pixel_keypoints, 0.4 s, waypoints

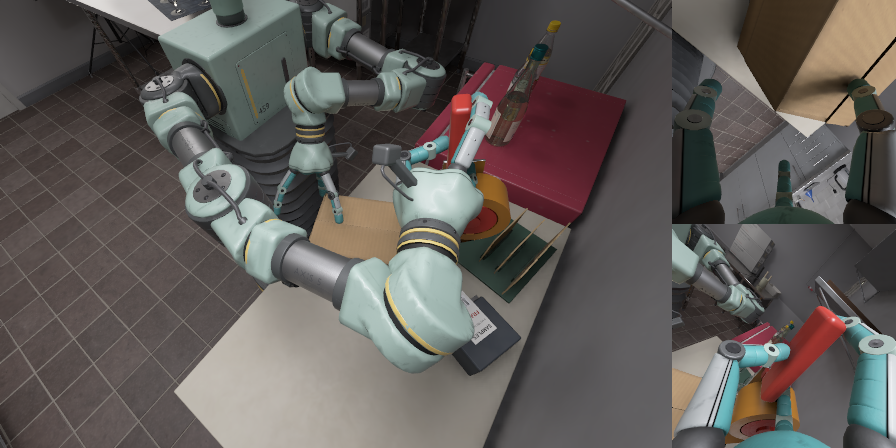R 142 -109 393, 30 -80 52, 92 11 -37, 63, tips 0 -1 134, 50 31 147, -51 30 148. L -53 -42 699, -1 87 50, 72 35 -60, 142, tips 0 83 147, 71 -41 147, -71 -41 146. Base. Camera 754, -6 -55 -83

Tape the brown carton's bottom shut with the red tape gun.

R608489555589380535651383544t500517483i496484500m505486500 L476400507500493522455457505t500484505i500500500m500500500 B500500500
